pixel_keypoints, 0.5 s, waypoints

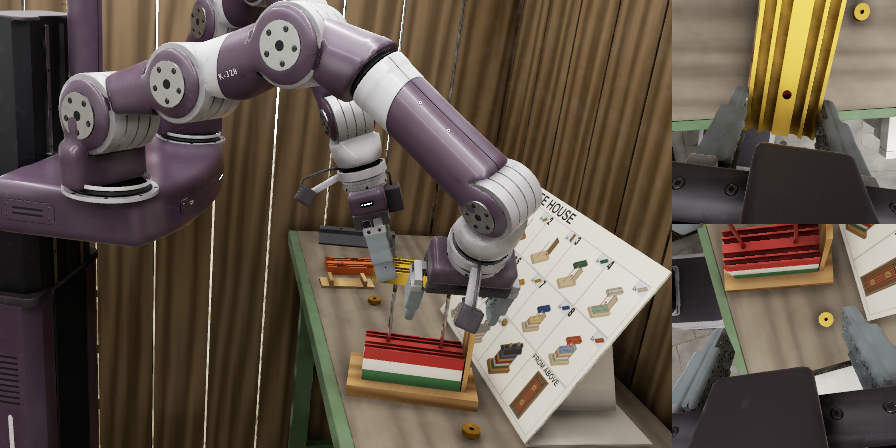R 145 107 854, -8 59 80, 100 8 4, 94. L 73 58 996, 25 93 28, -8 31 -95, 57. Base. Camera 555, 9 -95 -31

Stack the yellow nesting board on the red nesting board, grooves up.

R636547500 L526492516544617521545591510 B500500500
